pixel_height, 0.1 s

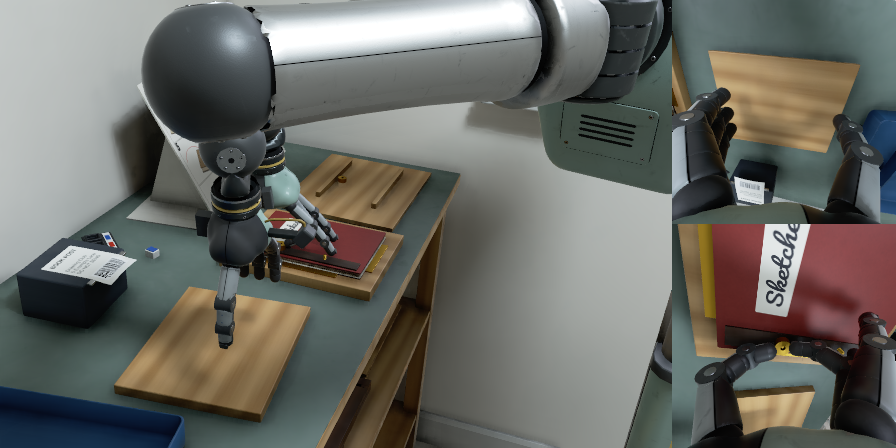R -61 615 1093, 17 99 0, 99 -17 -2, 12, tips 0 -17 129, 23 87 141, 0 13 131, -23 85 142. L -95 545 820, 3 99 13, -22 13 -97, 118, tips 0 69 145, 23 -67 147, 0 -67 147, -23 -67 147. Base. Camera 654, 2 46 89, 100 -5 0

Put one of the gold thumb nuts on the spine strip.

R281247039500556499488t500503499i500500500m500495498r500500500 L242299111500500500501t500500500i500500500m500500500r500500500 B500500500
